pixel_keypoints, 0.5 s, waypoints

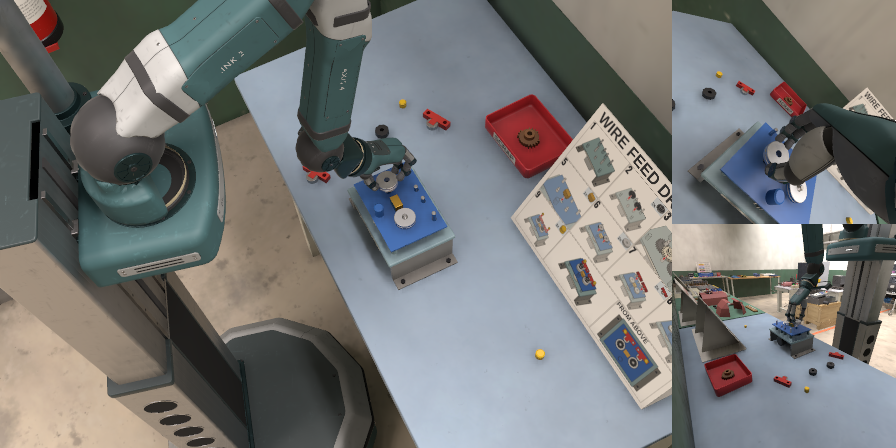R 93 -84 1368, 14 49 86, 86 -49 14, 33, tips 15 22 124, 24 70 125, 6 70 125. Base. Camera 2138, -12 -50 -86

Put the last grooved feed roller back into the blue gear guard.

R545384513541446513559431511t501513498i499494499m500495499 B500500500
